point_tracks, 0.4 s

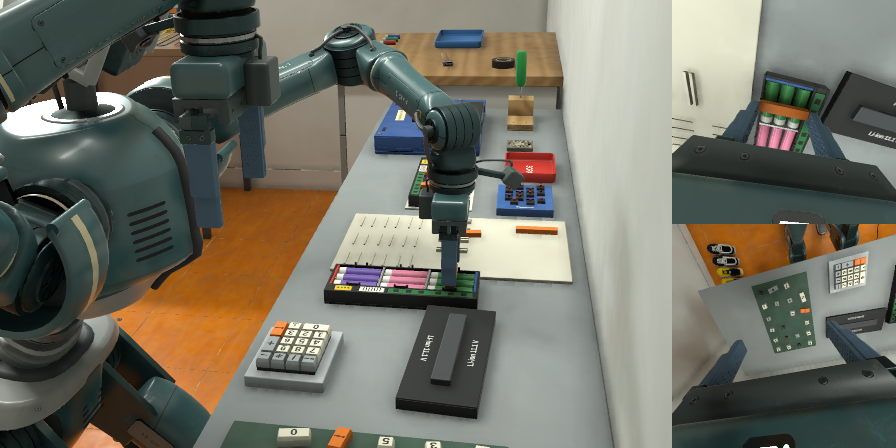R -90 -33 725, 4 92 39, 22 -39 89, 110. L 167 60 1196, 4 92 39, -20 39 -90, 67. Base. Camera 577, -4 -92 -39
0: (219.3, 49.5, 0.678)
1: (206.3, 214.1, 0.667)
2: (254.8, 162.0, 0.783)
10: (451.1, 187.1, 1.149)
11: (447.6, 277.9, 1.157)
12: (451.8, 251.8, 1.235)
base: (0.000, 0.000, 0.000)

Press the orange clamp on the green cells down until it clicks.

0: (219.1, 49.5, 0.678)
1: (206.0, 214.0, 0.667)
2: (254.6, 161.9, 0.784)
10: (451.0, 185.4, 1.148)
11: (449.0, 267.2, 1.182)
12: (450.4, 258.6, 1.208)
